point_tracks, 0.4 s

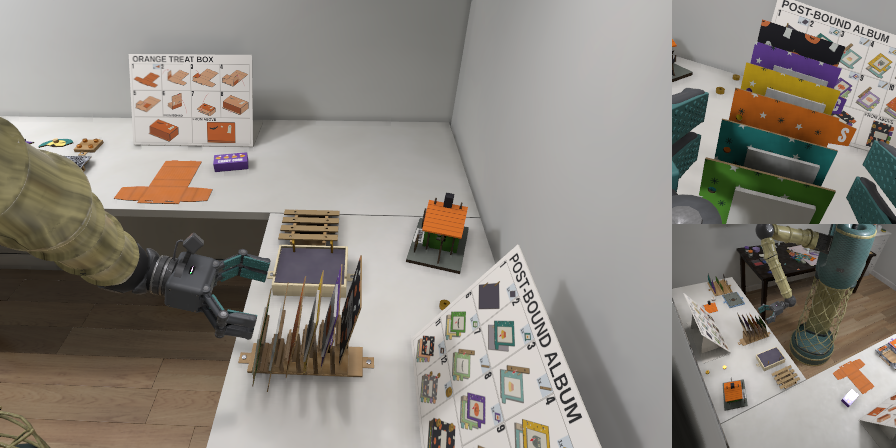R -124 123 742, 96 24 13, -5 63 -78, 112. Base. Camera 1603, -1 -78 -63
0: (188.2, 280.4, 0.726)
1: (267.2, 268.7, 0.794)
2: (252.8, 328.7, 0.691)
base: (0.000, 0.000, 0.000)

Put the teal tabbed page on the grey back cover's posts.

0: (203.8, 289.8, 0.737)
1: (281.1, 274.3, 0.799)
2: (268.9, 334.8, 0.697)
